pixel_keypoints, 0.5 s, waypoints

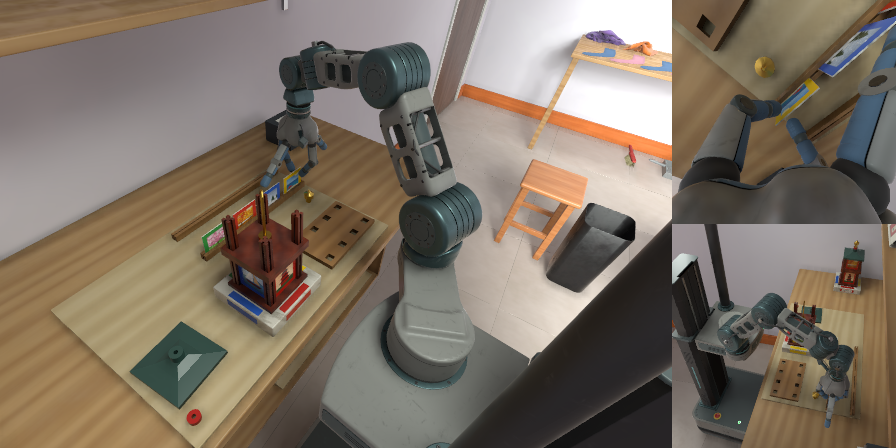R -108 -153 991, -9 75 66, -83 -43 36, 16, tips 0 -18 158, 129 0 133, 0 18 158, -125 0 136. Base. Camera 655, 8 -72 -68

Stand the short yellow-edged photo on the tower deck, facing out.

R461358501464419503457414498t500509499i500500500m500495500r499500500 B500500500
